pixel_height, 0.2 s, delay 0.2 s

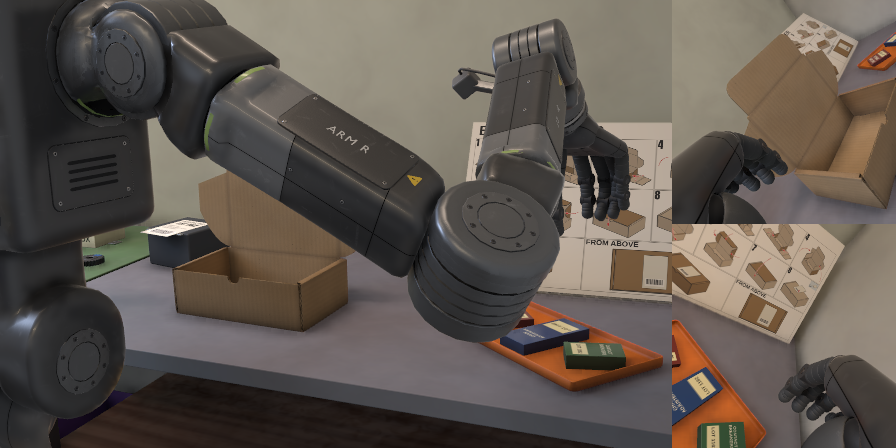R 274 220 940, 5 100 4, 70 -6 71, 68, tips 15 6 125, 21 90 126, 4 89 125, -13 89 122, -27 87 110. L -382 249 1279, 36 93 11, -89 38 -27, 80, tips 14 1 124, 21 -94 125, 4 -94 125, -13 -94 122, -28 -96 107. Base. Camera 427, -1 22 97, 100 4 0

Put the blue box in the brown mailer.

R566238172498465499498t500500500i500498500m500498500r500499500l499503499 L104205178500500500500t500500500i500500500m500500500r500500500l501500500 B500500500
